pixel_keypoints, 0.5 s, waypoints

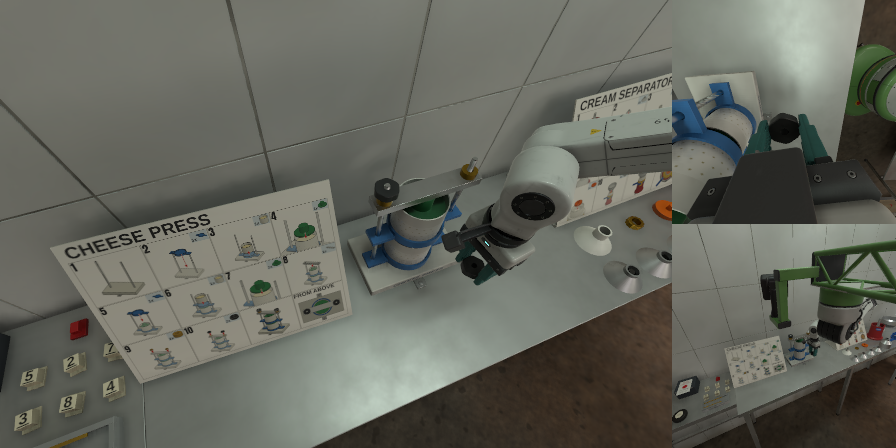R 251 78 586, 0 55 83, 46 74 -49, 41. Base. Camera 666, 0 -56 -83

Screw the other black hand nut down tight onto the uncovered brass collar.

R693408347639480359672493391 B500500500
